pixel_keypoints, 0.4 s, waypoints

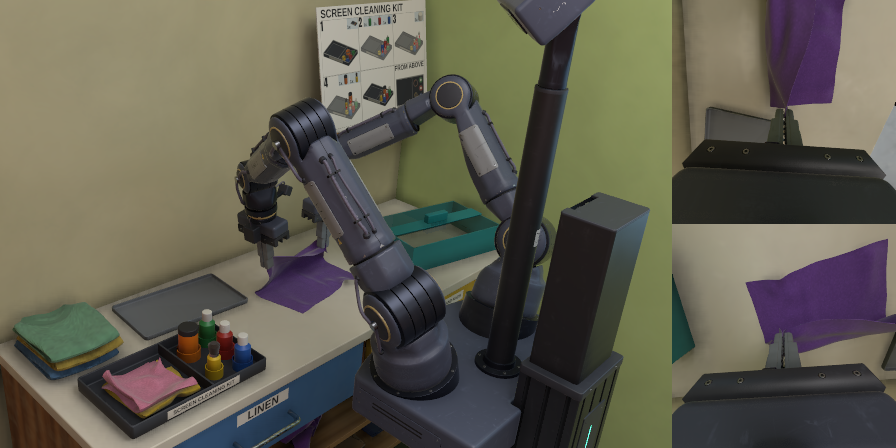R -32 44 1759, -7 91 41, -71 25 -66, 2. L -155 85 1619, 3 84 54, 78 31 -54, 2. Base. Camera 854, 7 -91 -41

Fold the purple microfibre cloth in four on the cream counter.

R503475493501542492498544494 L441510493450580492440573494 B500500500
